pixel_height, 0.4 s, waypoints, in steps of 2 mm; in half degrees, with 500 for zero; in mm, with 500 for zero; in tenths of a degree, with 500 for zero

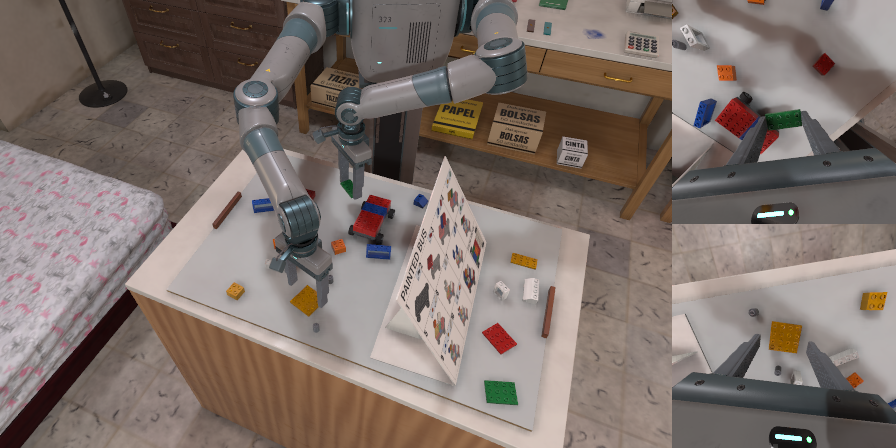R -89 957 633, 0 100 -1, -76 0 65, 86. L 21 916 944, 0 100 0, -47 0 88, 63. Base. Camera 1876, -2 75 66, 100 2 0

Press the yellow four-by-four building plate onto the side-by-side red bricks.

R307297442 L372195482501434500490 B500500500
